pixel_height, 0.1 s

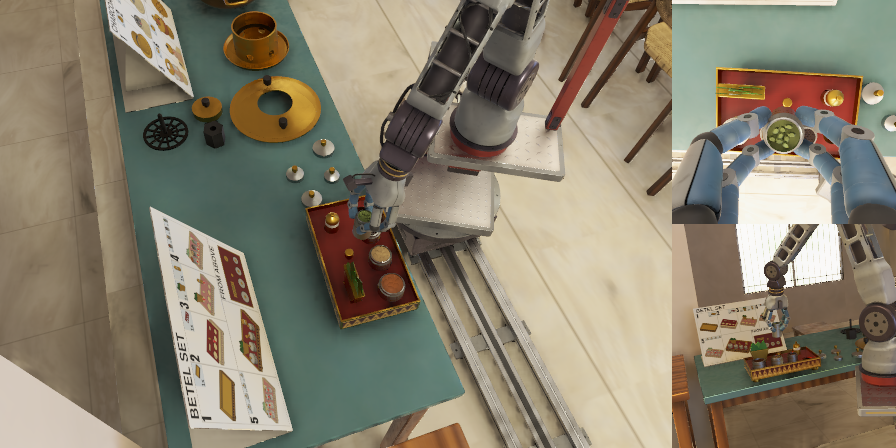R 89 908 591, -25 96 -11, -36 1 93, 22, tips 19 -19 146, 18 19 147, -18 16 146, -18 -16 146. Base. Camera 1105, 3 84 54, 100 -3 0

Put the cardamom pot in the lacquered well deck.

R374198196501507500485t500510497i500483494m500489496r500513495 B500500500
